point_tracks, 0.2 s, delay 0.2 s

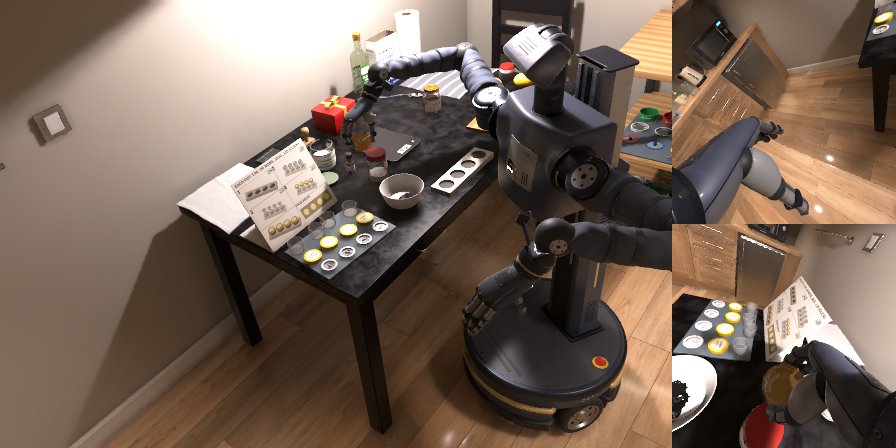R 85 -268 1890, 20 91 37, -92 30 -25, 56, tips 15 10 124, 21 81 125, 4 82 125, -12 76 121, -28 77 109. L 330 189 1204, 15 78 61, 98 -21 3, 96, tips 15 12 123, 21 -106 124, 4 -106 125, -13 -107 122, -28 -104 102. Base. Camera 1875, -15 -78 -61
0: (354.2, 104.4, 1.845)
1: (371.6, 137.6, 1.899)
2: (350.3, 143.8, 1.880)
3: (0.015, 0.010, 0.124)
4: (0.021, 0.081, 0.125)
5: (0.004, 0.082, 0.125)
6: (-0.012, 0.076, 0.121)
7: (-0.028, 0.077, 0.109)
10: (495.3, 272.5, 1.130)
11: (521.3, 308.4, 1.205)
12: (467.0, 320.4, 1.202)
13: (0.015, 0.012, 0.123)
14: (0.021, -0.106, 0.124)
15: (0.004, -0.106, 0.125)
16: (-0.013, -0.107, 0.122)
17: (-0.028, -0.104, 0.102)
base: (0.000, 0.000, 0.000)

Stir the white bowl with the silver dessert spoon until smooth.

0: (353.1, 102.2, 1.860)
1: (367.5, 136.7, 1.907)
2: (349.5, 140.4, 1.899)
3: (0.015, 0.028, 0.122)
4: (0.021, 0.072, 0.124)
5: (0.004, 0.074, 0.124)
6: (-0.013, 0.074, 0.121)
7: (-0.028, 0.078, 0.109)
10: (495.4, 272.5, 1.130)
11: (521.3, 308.4, 1.205)
12: (467.1, 320.4, 1.202)
